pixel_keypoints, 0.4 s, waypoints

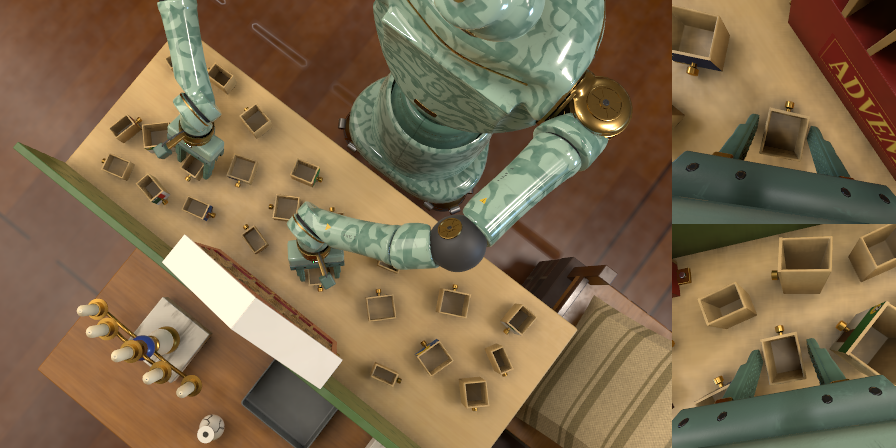R -311 -130 1325, -23 44 87, -83 -56 6, 58. L -36 108 1307, 5 51 86, -100 9 0, 64. Base. Camera 1335, 0 -10 -100

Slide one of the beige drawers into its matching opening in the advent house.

R360365503365417504354406502 L478535503477574503489572503 B500500500
